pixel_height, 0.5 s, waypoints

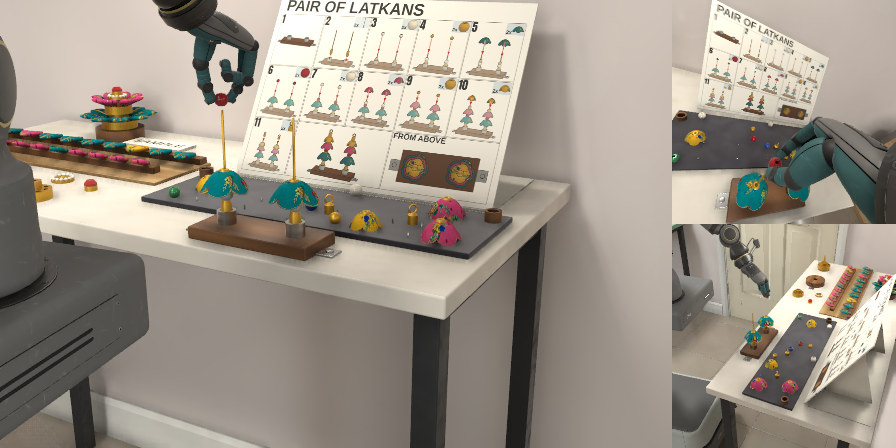R -134 168 1004, -16 95 27, 90 2 44, 6, tips 14 24 105, 13 50 105, 6 36 58. Camera 344, 0 31 95, 100 0 0

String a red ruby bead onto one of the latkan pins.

R225117147500500500494t500505499i500495500m500500500
